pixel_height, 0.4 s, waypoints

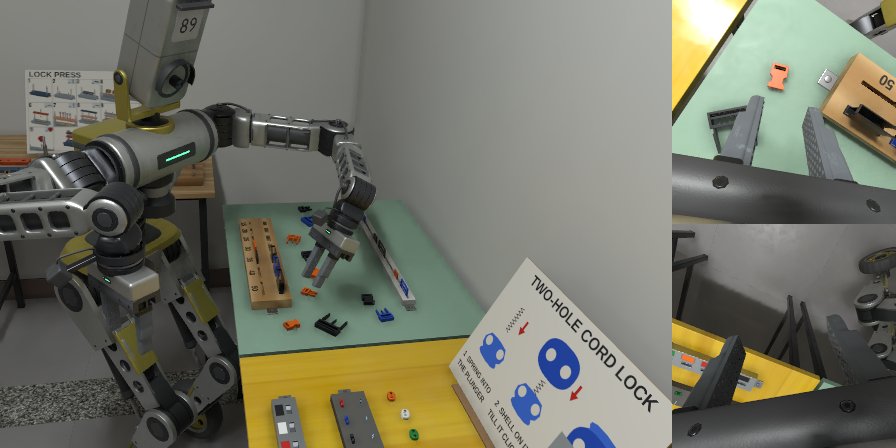R -276 568 711, 0 100 -1, -78 0 62, 70. L -3 680 1078, -41 87 -27, -55 0 83, 34. Base. Camera 790, 3 45 89, 100 -7 0

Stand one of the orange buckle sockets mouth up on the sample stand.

R129332222 L312276110500500500500 B500500477
